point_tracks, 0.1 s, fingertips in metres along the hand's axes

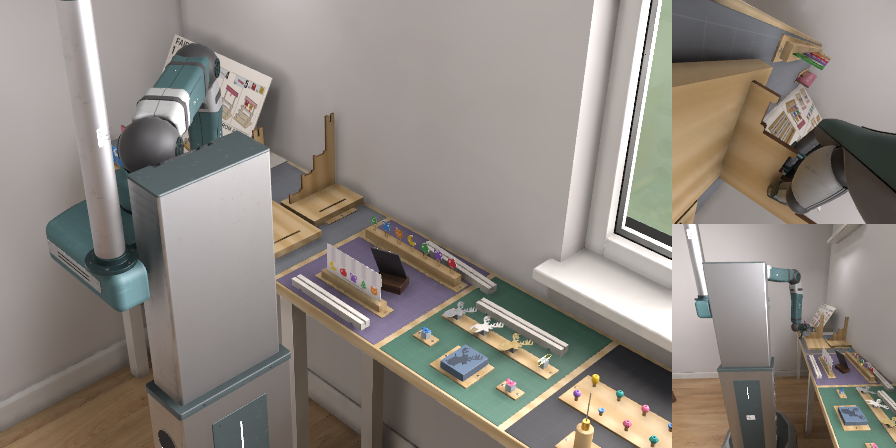R -225 -103 2635, 69 -15 71, -71 -35 62, 1, tips 14 37 124, 21 54 125, 3 53 125. Base. Camera 2245, -1 -84 -54
0: (207.9, 188.1, 2.550)
1: (248.0, 183.2, 2.628)
2: (242.4, 180.4, 2.641)
3 thumb: (0.014, 0.037, 0.124)
4 index: (0.021, 0.054, 0.125)
5 middle: (0.003, 0.053, 0.125)
base: (0.000, 0.000, 0.000)

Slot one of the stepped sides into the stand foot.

0: (208.2, 188.4, 2.551)
1: (248.1, 183.6, 2.629)
2: (242.9, 181.0, 2.642)
3 thumb: (0.015, 0.047, 0.120)
4 index: (0.021, 0.048, 0.123)
5 middle: (0.004, 0.048, 0.123)
